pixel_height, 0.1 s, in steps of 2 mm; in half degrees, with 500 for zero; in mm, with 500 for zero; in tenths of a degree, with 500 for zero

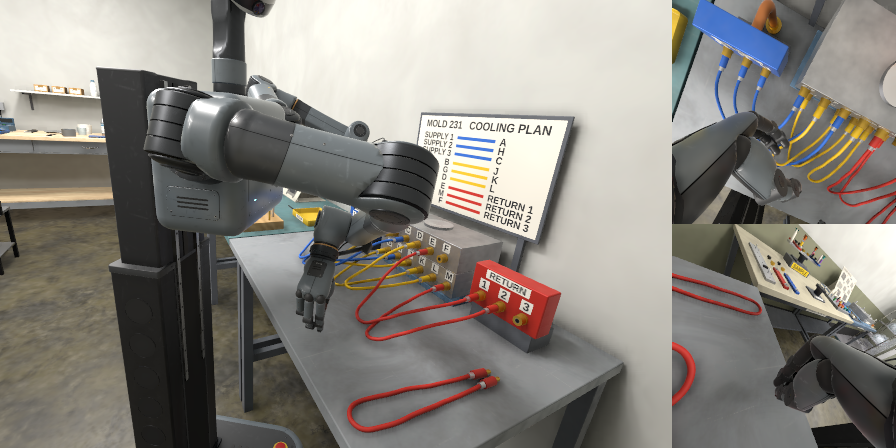R -7 419 610, 0 100 -1, -29 -1 -96, 0, tips 16 41 122, 24 52 125, 6 50 124, -13 41 61. L 101 226 1016, 7 49 -87, 3 -87 -49, 47, tips 17 -15 123, 26 -79 125, 6 -79 125, -13 -40 67. Base. Camera 1279, 2 30 95, 100 -8 0

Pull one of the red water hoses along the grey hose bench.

R330318440500500500501t500502500i500498499m500500500r500500500 L361196527t500501500i500500500r500500500 B500500500
